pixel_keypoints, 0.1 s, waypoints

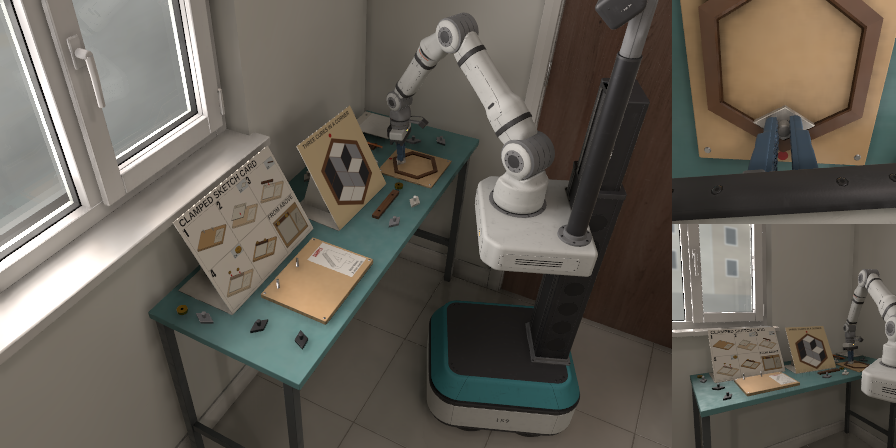R 236 -246 2209, 9 80 60, -37 59 -72, 11. Base. Camera 1231, -1 -78 -63

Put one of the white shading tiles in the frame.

R563354500565394502563402499
